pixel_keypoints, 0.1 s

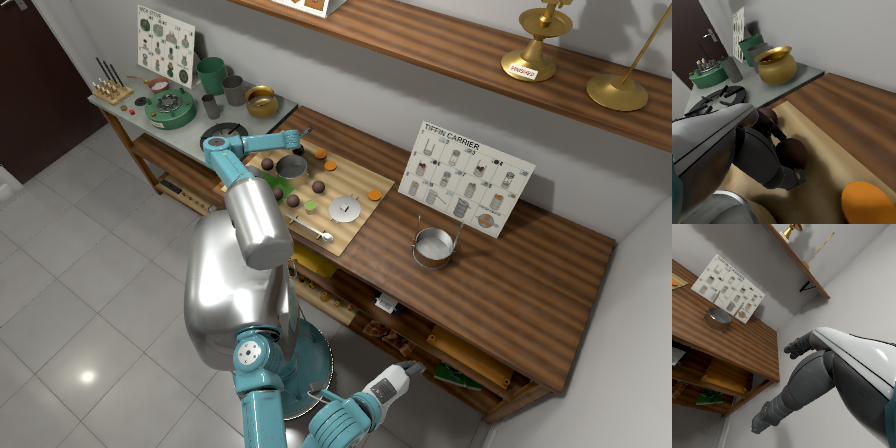R 121 334 829, 26 41 88, 76 -64 7, 96, tips 15 -12 123, 21 106 124, 4 106 125. L -169 -332 1743, 35 28 89, 73 52 -45, 33, tips 15 -14 124, 15 -80 125, 6 -44 74. Base. Camera 1296, -5 -56 -83

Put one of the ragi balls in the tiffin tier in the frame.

L448365500464388502457382498t500496500i500506500m500500500 B500500500
